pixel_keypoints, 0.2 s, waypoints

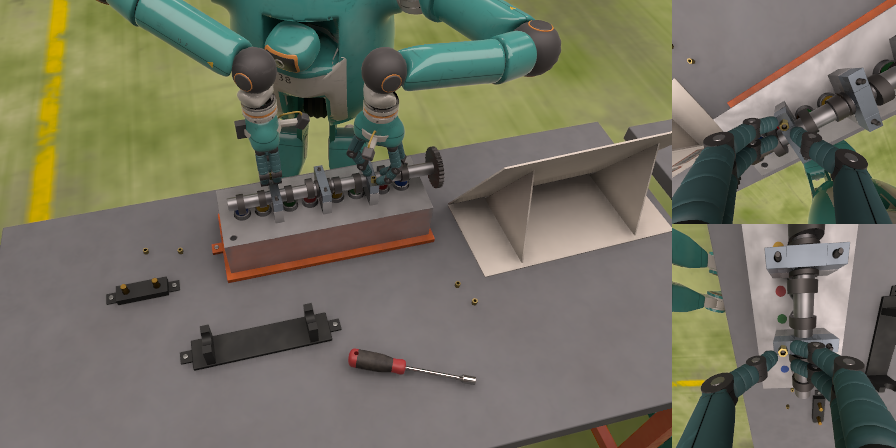R -128 -99 1124, 1 62 79, 24 76 -60, 13, tips 0 -15 146, 12 15 147, -12 14 146. L 74 -99 1122, -1 62 79, -94 -28 21, 12, tips 0 15 145, 12 -15 147, -12 -14 146. Base. Camera 991, -1 -62 -78

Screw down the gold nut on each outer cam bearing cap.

R425351499427414498438430499t500500500i500500499m500500500 L541351499527423495546419504t500499500i500500500m500500500 B500500500
